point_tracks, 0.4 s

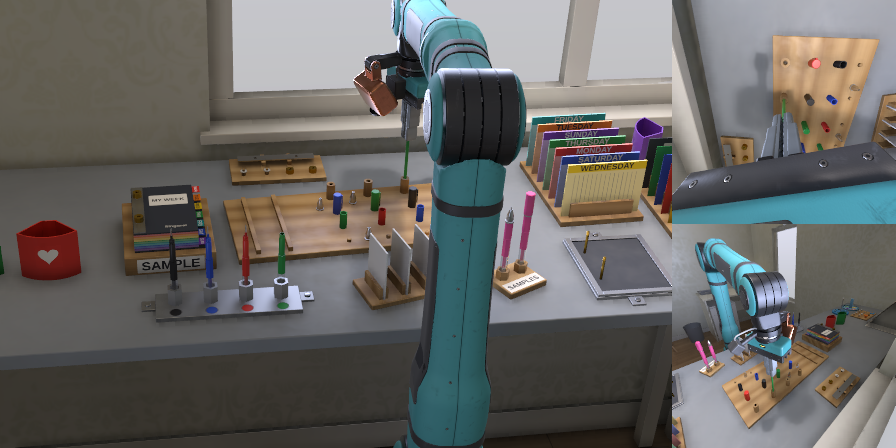R 132 -166 2021, -4 85 52, 46 48 -75, 2. Camera 1047, 3 -85 -52
0: (413.0, 69.7, 1.959)
1: (405.0, 128.6, 2.030)
2: (411.3, 133.8, 2.013)

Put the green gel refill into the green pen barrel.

0: (409.3, 40.0, 1.910)
1: (401.6, 101.6, 1.980)
2: (407.4, 106.2, 1.965)
